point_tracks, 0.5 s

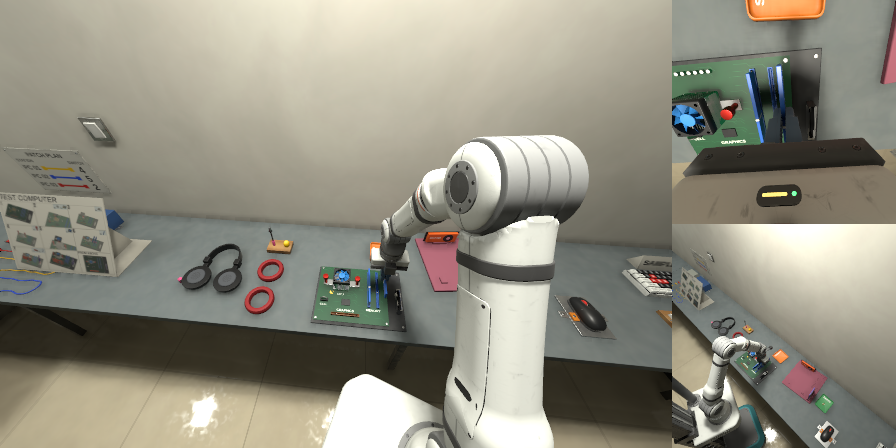R 165 179 759, 1 73 69, 100 5 -7, 5. Head 24 43. Camera 735, 0 -73 -68
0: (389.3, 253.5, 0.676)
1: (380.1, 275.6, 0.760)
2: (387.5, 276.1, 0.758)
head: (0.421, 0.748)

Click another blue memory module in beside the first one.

0: (382.8, 259.9, 0.688)
1: (374.9, 281.4, 0.770)
2: (380.8, 281.9, 0.769)
